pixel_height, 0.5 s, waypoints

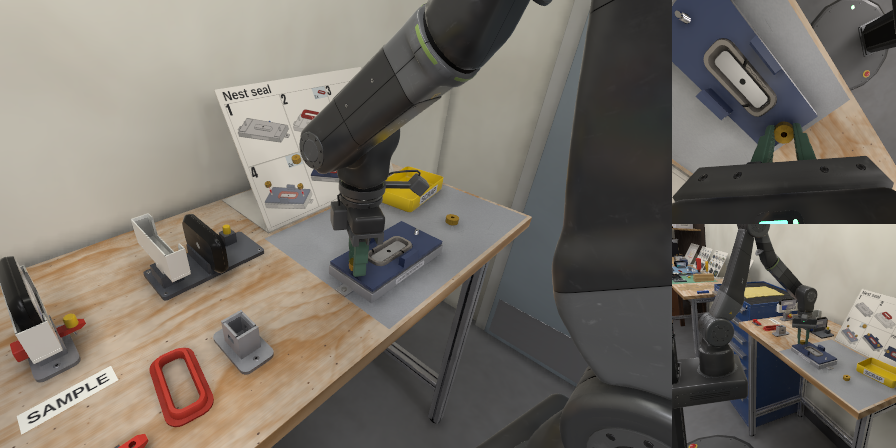R 44 393 506, 0 100 0, 17 0 -98, 25. Base. Camera 440, 1 53 85, 100 -2 0

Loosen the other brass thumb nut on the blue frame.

R357261047500365500475
